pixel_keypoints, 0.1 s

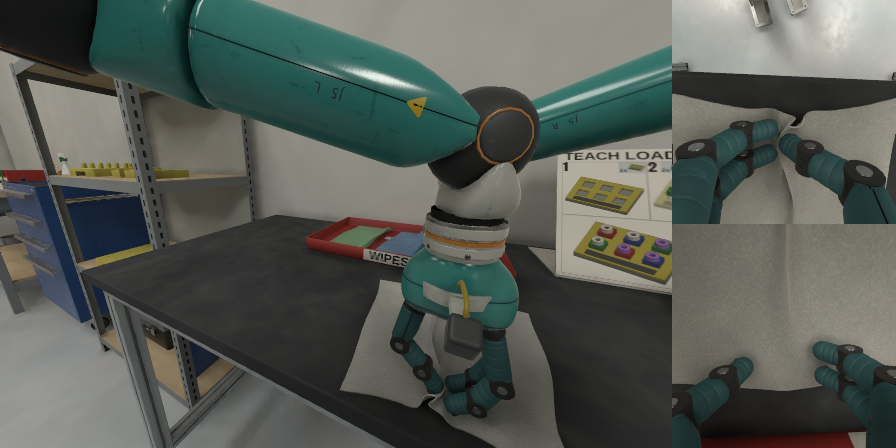R 192 118 398, -1 97 26, -88 -13 46, 49, tips 0 -34 145, 12 31 146, -12 33 146. L 106 164 230, 0 97 26, -89 -11 44, 0, tips 0 5 141, 12 -13 145, -12 -13 145. Base. Head 5 15. Camera 234, 0 -97 -26

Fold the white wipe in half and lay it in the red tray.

R615503504624606509589594496t500505500i500493500m500494500 L614586512591736506608745515t500487493i500513495m500514495
